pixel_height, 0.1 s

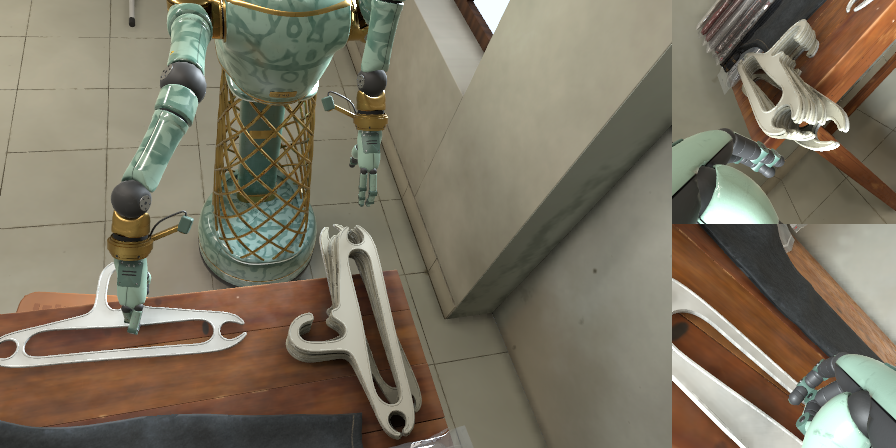R -182 826 380, 0 100 0, 0 0 -100, 32, tips 13 9 91, 13 69 92, 5 37 62. L 183 784 674, 0 100 0, -22 0 98, 81, tips 13 10 103, 18 -89 104, 3 -89 105. Camera 847, 14 80 58, 98 -17 0

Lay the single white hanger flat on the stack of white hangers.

R142314003500500500501t500500500i500500500m500500501 L357182063500500500500
